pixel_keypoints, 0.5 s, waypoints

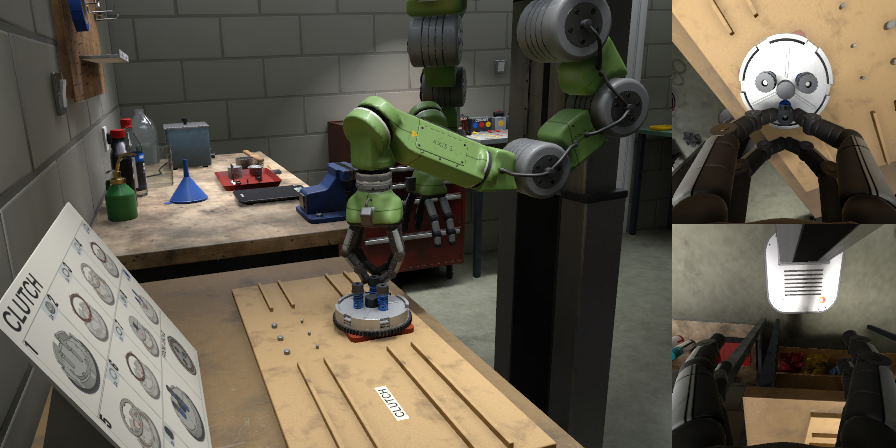R 212 20 1336, 4 96 26, 38 23 -90, 126, tips 18 -74 147, 18 74 147, -18 74 147, -18 -74 147. L 69 85 990, 4 96 26, -97 -2 24, 12, tips 19 15 145, 18 -13 146, -18 -3 143, -18 7 144. Base. Camera 430, -4 -96 -26

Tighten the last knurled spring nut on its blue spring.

R590435500 L539471499536571499546573499t500474485i500539474m500531477r500468478 B500500500
